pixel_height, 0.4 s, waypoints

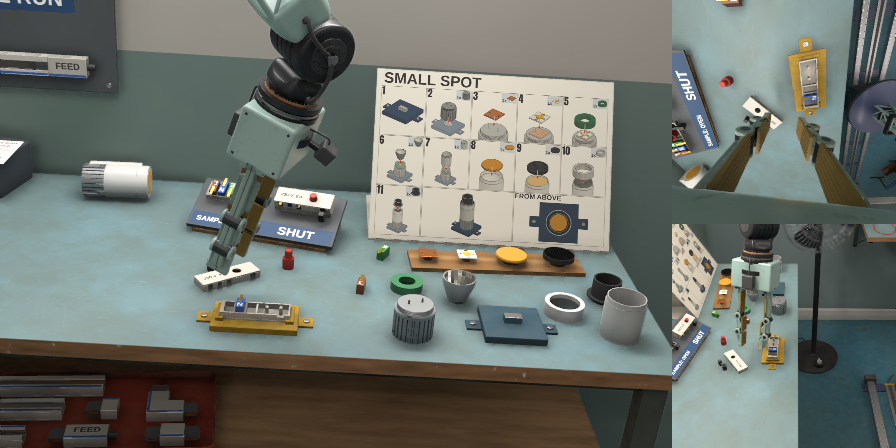R -118 601 1180, -31 95 10, -32 -1 -95, 52. Camera 688, 3 42 90, 100 -6 0

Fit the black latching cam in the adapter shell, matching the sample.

R219229073503555503499
